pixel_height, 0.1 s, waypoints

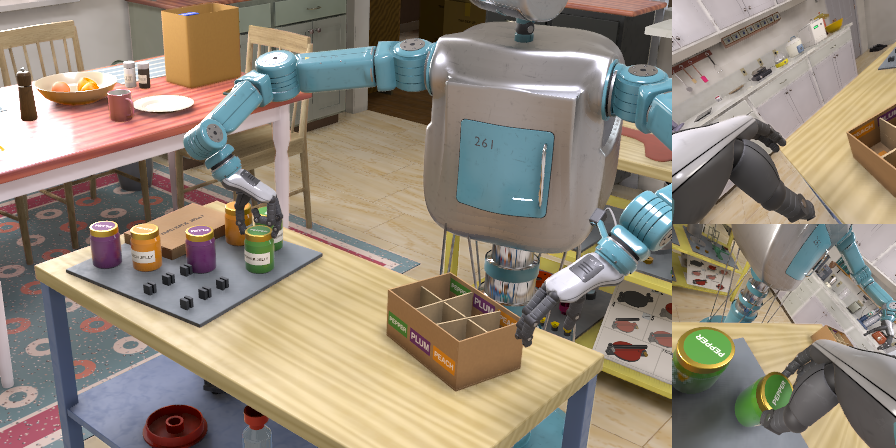R -157 755 1694, 0 100 0, 97 0 -26, 34, tips 15 13 124, 15 79 125, 6 44 72. L 326 682 1168, -22 96 15, 83 11 54, 84, tips 15 3 124, 21 -96 125, 4 -96 125. Base. Camera 854, 0 40 92, 100 -1 0

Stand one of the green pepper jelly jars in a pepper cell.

R258229099500500500485t501525496i502475495m500500497 L547327173500500500499t500500500i500501500m500500500 B500500500
